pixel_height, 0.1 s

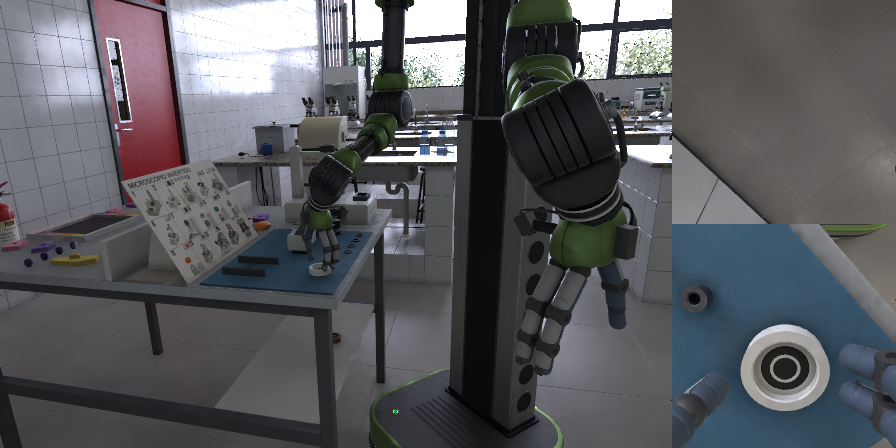R -58 399 1094, -1 100 0, 57 0 -82, 64, tips 0 -41 146, 12 40 147, -12 40 146. L 257 263 449, 0 100 0, 87 0 50, 126, tips 0 75 145, 12 -74 147, -12 -74 147. Base. Camera 438, -1 27 96, 100 4 0

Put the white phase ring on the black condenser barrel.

R319265023500500500491t500504500i500496500m500495500 L578334175 B500500500
